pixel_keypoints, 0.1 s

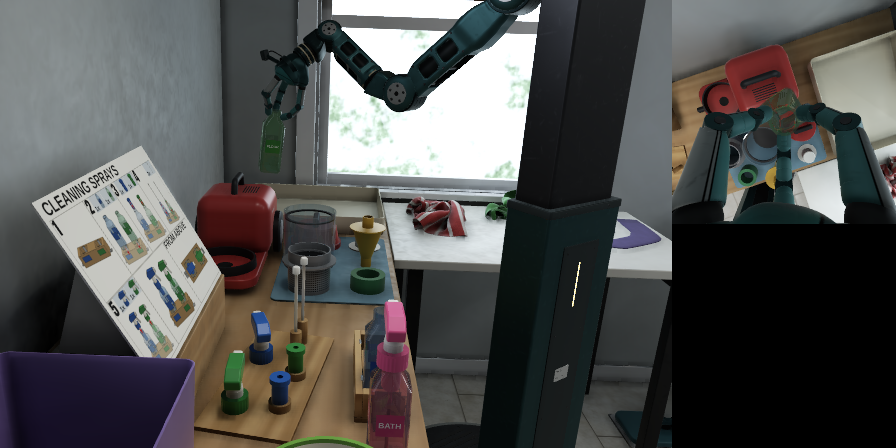R -160 -304 1618, -40 81 43, 72 -1 69, 31, tips 0 -24 152, 22 12 152, -19 11 151. Base. Camera 602, 3 -95 -30

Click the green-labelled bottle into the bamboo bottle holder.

R466273473444335474454338469t501512495i489487494m502498499
